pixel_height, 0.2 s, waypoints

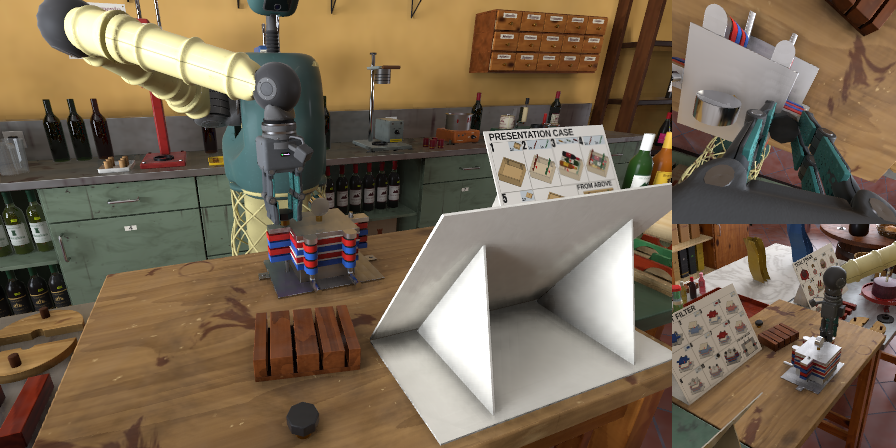R -105 245 704, 0 100 0, -89 0 -45, 32. Base. Camera 388, 0 36 93, 100 0 0

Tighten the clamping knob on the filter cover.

R282209143500599501491 B500500500
